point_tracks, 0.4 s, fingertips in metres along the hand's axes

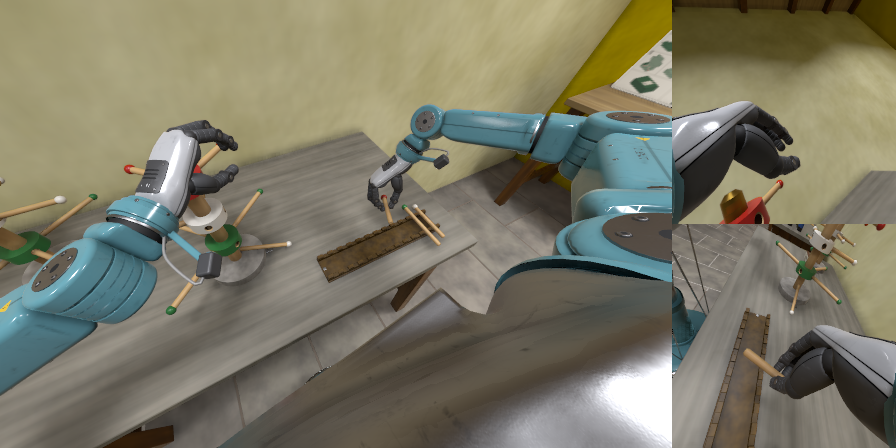R 138 -52 617, 18 74 65, -98 14 11, 8, tips 15 35 124, 21 58 125, 4 58 125. L -170 -105 357, 26 -33 91, 3 94 34, 20, tips 15 -29 124, 21 -64 126, 4 -65 125. Base. Head -32 53. Camera 587, 0 -60 -80
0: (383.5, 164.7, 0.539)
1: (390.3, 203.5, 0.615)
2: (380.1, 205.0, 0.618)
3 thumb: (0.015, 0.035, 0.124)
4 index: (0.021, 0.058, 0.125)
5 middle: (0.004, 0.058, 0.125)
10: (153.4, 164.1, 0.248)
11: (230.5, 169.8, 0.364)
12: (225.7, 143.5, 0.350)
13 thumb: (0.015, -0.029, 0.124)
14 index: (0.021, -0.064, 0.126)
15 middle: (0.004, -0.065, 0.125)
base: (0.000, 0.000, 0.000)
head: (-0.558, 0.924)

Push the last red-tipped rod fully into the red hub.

0: (362.0, 153.8, 0.516)
1: (371.2, 199.3, 0.578)
2: (363.6, 199.5, 0.585)
3 thumb: (0.016, 0.045, 0.121)
4 index: (0.020, 0.052, 0.123)
5 middle: (0.004, 0.056, 0.124)
10: (195.2, 239.8, 0.279)
11: (251.8, 204.2, 0.384)
12: (246.2, 182.7, 0.359)
14 index: (0.021, -0.064, 0.125)
15 middle: (0.003, -0.065, 0.125)
